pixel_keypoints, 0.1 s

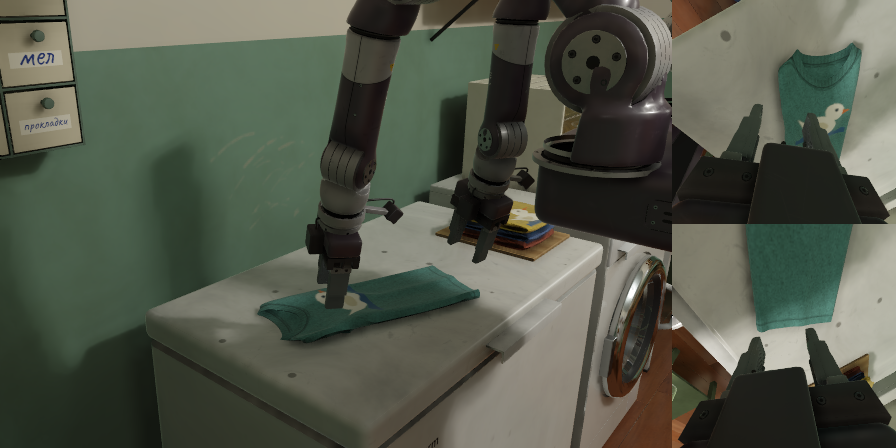R 242 41 1179, -14 81 57, -61 -52 60, 52. L -9 102 1015, -12 84 54, -22 -55 81, 52. Base. Camera 538, 0 -94 -33

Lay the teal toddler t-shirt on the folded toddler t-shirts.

R634445514634541515603512511 L508495514497571512501611509 B500500500
